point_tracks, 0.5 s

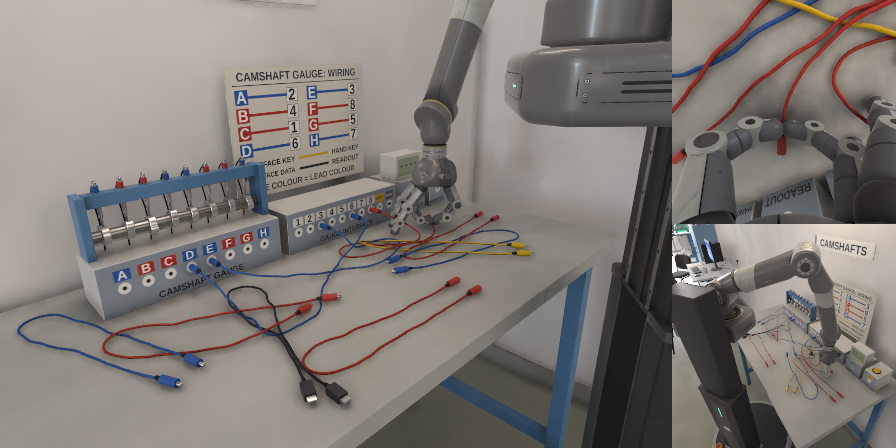R 250 -3 1173, 4 94 33, -99 7 -8, 0, tips 0 -13 158, 30 104 172, 0 7 161, -30 97 175. Base. Camera 1255, -4 -94 -33
0: (432.6, 176.8, 1.133)
1: (434.8, 221.6, 1.174)
2: (427.3, 222.1, 1.173)
3: (0.000, -0.013, 0.158)
4: (0.030, 0.104, 0.172)
5: (0.000, 0.007, 0.161)
6: (-0.030, 0.097, 0.175)
base: (0.000, 0.000, 0.000)

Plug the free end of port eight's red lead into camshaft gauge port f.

0: (431.1, 179.1, 1.139)
1: (433.6, 223.6, 1.179)
2: (426.1, 224.1, 1.178)
3: (0.000, -0.005, 0.154)
4: (0.030, 0.098, 0.175)
5: (0.000, -0.005, 0.153)
6: (-0.030, 0.095, 0.176)
